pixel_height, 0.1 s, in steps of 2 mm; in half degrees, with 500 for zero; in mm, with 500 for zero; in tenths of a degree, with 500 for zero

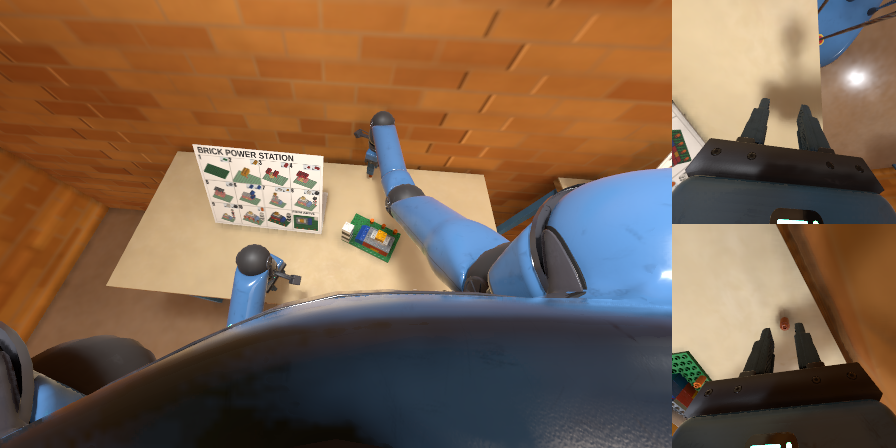R 152 740 615, 0 100 0, 48 0 88, 31. L -190 729 151, 0 100 0, -48 0 -88, 40. Base. Camera 1535, 0 90 43, 100 0 0

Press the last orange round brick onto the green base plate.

R371171386500500500500 L276279403 B500500500
